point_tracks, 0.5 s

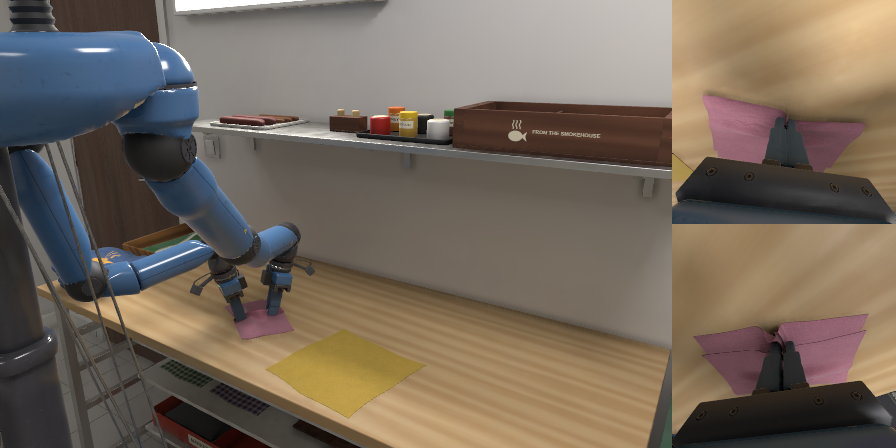R -183 246 1561, -21 96 20, 42 27 -87, 8. L -269 256 1529, 24 89 39, -41 -27 87, 3. Base. Camera 724, -2 -95 -30
0: (278.7, 269.3, 1.537)
1: (269.4, 306.7, 1.573)
2: (272.5, 310.7, 1.549)
10: (225.4, 277.8, 1.482)
11: (237.9, 312.5, 1.539)
12: (240.0, 316.0, 1.519)
base: (0.000, 0.000, 0.000)

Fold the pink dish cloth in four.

0: (278.9, 267.8, 1.535)
1: (269.8, 305.5, 1.570)
2: (272.2, 308.9, 1.550)
10: (224.7, 278.1, 1.482)
11: (237.9, 313.0, 1.537)
12: (239.6, 316.0, 1.520)
